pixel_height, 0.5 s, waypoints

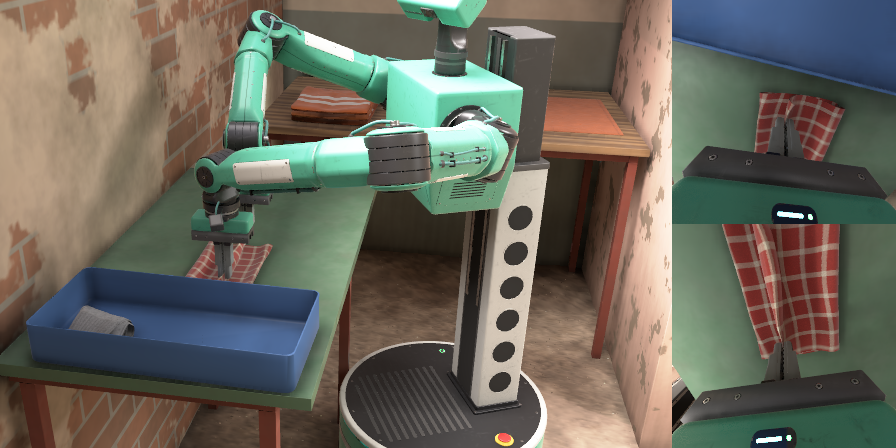R -185 673 1472, -1 100 -1, -99 -1 14, 2. L -207 677 1288, 0 100 0, -99 0 13, 2. Base. Camera 731, 1 41 91, 100 -2 0

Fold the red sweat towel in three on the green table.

R256239036500500500498 L233280033500500500498 B500500500
